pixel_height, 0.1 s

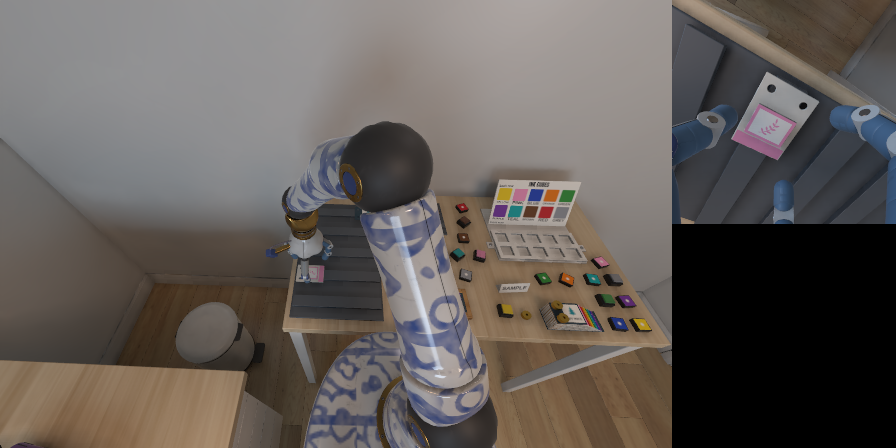R -75 690 412, 0 100 0, 4 0 100, 80, tips 0 -48 147, 41 24 147, -42 24 147. Base. Camera 743, 0 78 62, 100 0 0

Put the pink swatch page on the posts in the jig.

R309265037500500500504t500498500i502501500m498501500 B500500500
